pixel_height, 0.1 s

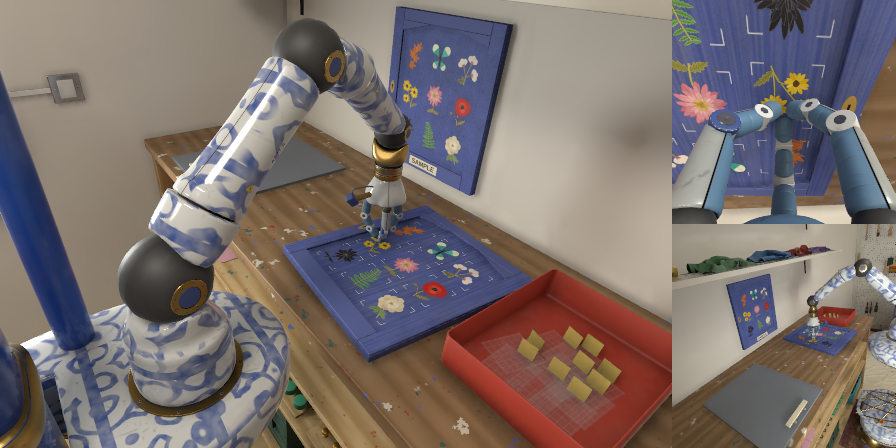R 123 549 839, 0 100 1, -3 -1 100, 7, tips 0 -11 147, 10 6 147, -10 6 147. Base. Camera 593, 2 53 85, 100 -3 0

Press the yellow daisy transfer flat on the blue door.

R380232044500500500501i500500500m500500500 B500500500
